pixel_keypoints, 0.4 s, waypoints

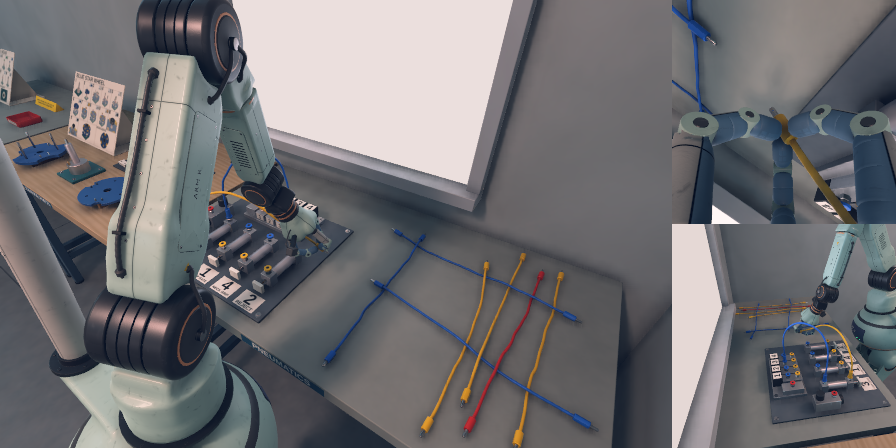R -41 62 936, 47 59 66, -73 -16 66, 9, tips 0 -11 130, 12 6 132, -12 5 132. Base. Camera 693, -1 -80 -60

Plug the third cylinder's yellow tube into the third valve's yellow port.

R457470502477504533472497523t500500500i488498492m513498491 B500500500
